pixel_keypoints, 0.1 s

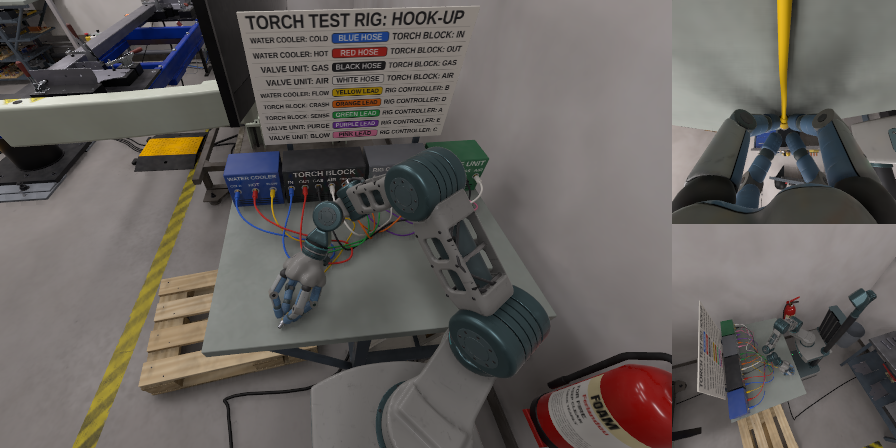R -119 218 689, -40 91 13, 32 27 -91, 17, tips 0 -19 159, 20 0 159, 0 17 158, -17 0 158. Base. Head -6 49. Camera 688, 0 -66 -75

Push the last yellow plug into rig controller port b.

R469567503451628492451635515t500513489i478500484m500480484r519500485 B500500500 E500500
